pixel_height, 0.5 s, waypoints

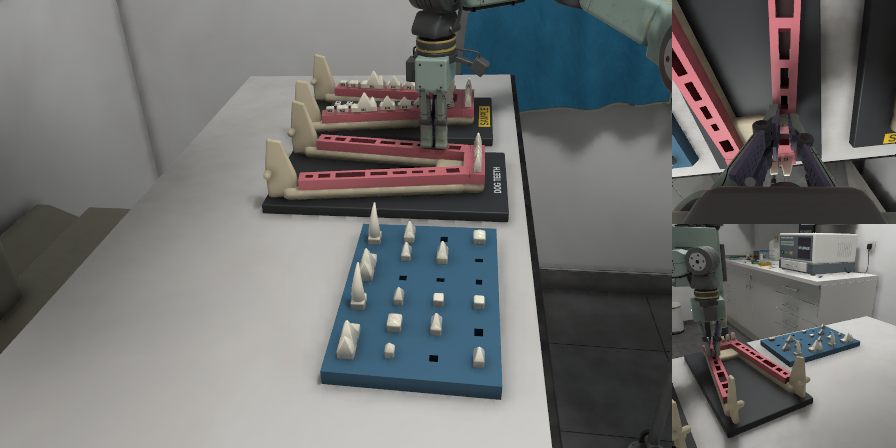R 140 462 1036, 0 100 0, 33 0 95, 11. Camera 538, -4 52 85, 100 7 0

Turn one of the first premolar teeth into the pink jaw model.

R434135075500500500510
